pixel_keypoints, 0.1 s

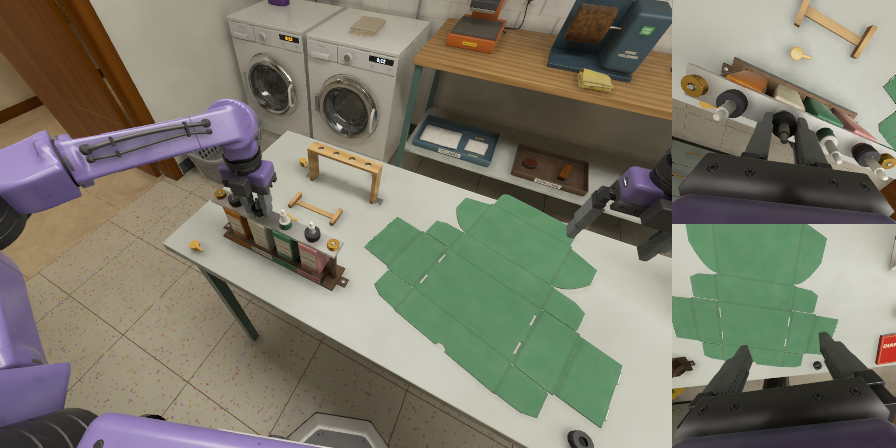R 452 25 483, 0 63 78, 90 34 -27, 94. L -173 -38 655, 0 62 78, 97 20 -16, 32. Base. Camera 648, 0 -63 -78

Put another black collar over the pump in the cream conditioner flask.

R836441500 L408411503424478501420469504 B500500500
